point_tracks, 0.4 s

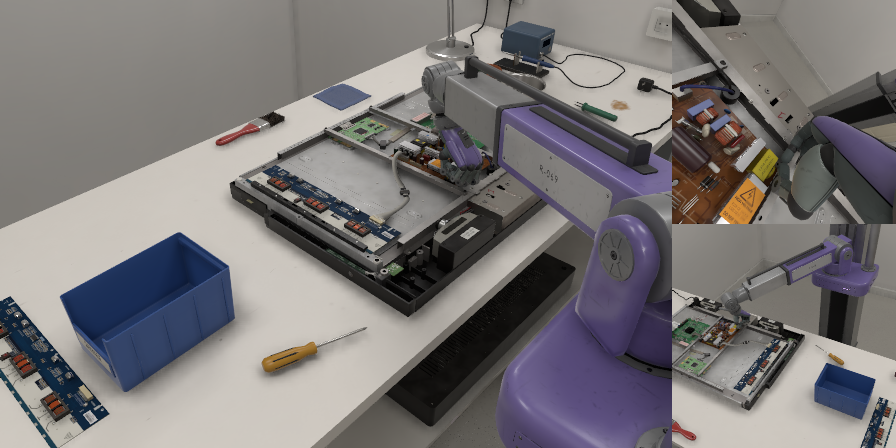R 256 -87 1328, -26 74 62, 74 56 -36, 0, tips 17 38 104, 20 53 103, 7 34 78, -8 30 70, -17 31 63. Camera 1596, -2 -80 -59
0: (474.1, 137.8, 1.253)
1: (448.5, 180.9, 1.332)
2: (455.9, 185.8, 1.324)
3: (0.017, 0.038, 0.104)
4: (0.020, 0.053, 0.103)
5: (0.007, 0.034, 0.078)
6: (-0.008, 0.030, 0.070)
7: (-0.017, 0.031, 0.063)

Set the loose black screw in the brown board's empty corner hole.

0: (474.3, 139.8, 1.255)
1: (448.7, 182.7, 1.333)
2: (456.1, 187.6, 1.326)
3: (0.018, 0.041, 0.103)
4: (0.020, 0.051, 0.102)
5: (0.007, 0.033, 0.078)
6: (-0.008, 0.030, 0.068)
